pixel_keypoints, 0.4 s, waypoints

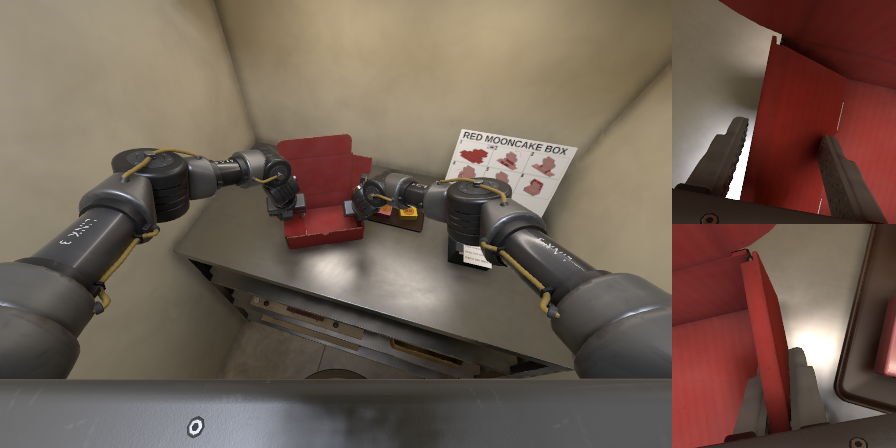R 70 -44 919, -8 10 99, 99 -13 9, 9. L -150 -27 865, -5 31 95, 99 -12 9, 54. Base. Head 0 54. Camera 1593, 0 -58 -81

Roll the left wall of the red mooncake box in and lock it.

R524477513516484512521483511 L448482529458489529446491532 B500500500 E501499
